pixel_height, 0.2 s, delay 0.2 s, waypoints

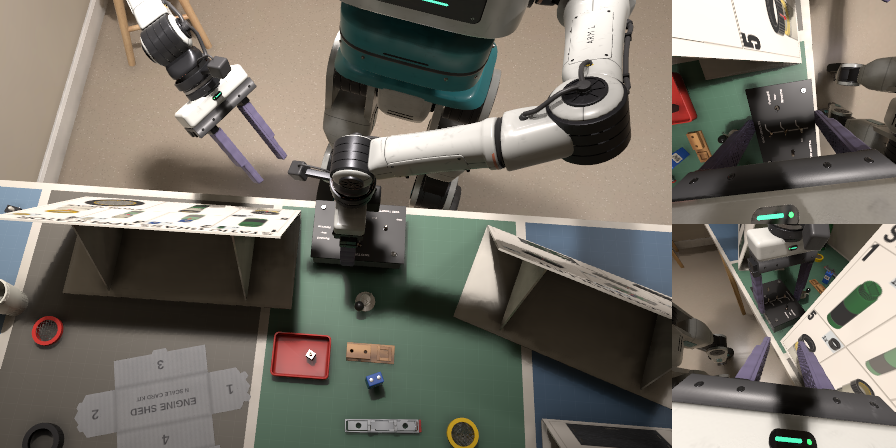R -123 898 468, 53 72 -45, -65 0 -76, 50. L 23 969 374, 0 100 0, 9 0 100, 111. Base. Camera 1023, 0 93 37, 100 0 0

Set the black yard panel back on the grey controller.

R266163125500501500500 L349228054500500500513 B500500500
